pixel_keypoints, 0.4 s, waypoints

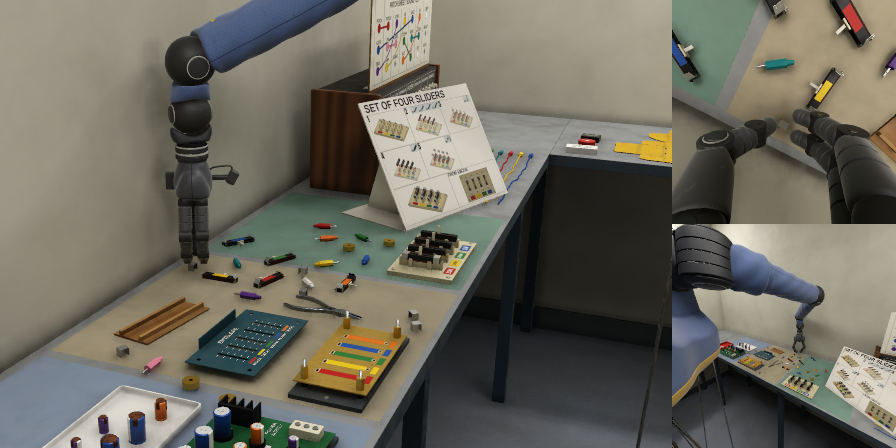R -268 49 1631, -1 95 31, 12 31 -94, 18, tips 0 -21 177, 15 20 179, -15 19 178. Base. Camera 1465, 2 -95 -32

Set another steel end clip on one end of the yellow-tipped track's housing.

R359461504361545506361557502t500500501i500500500m500500500 B500500500
